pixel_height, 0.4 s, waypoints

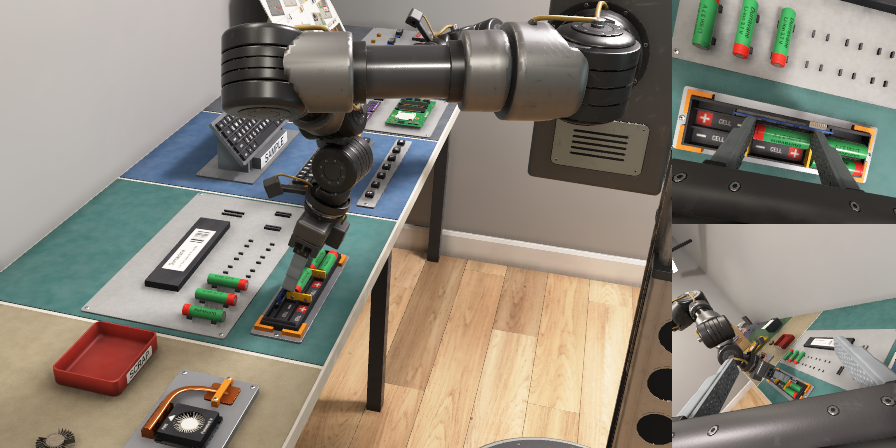R 83 489 1452, -78 7 -62, -55 39 74, 110. L -48 707 1149, -32 94 9, 29 1 96, 64. Camera 745, 1 48 88, 100 -2 0

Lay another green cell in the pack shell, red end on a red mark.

R377076256 L297270038500500500515
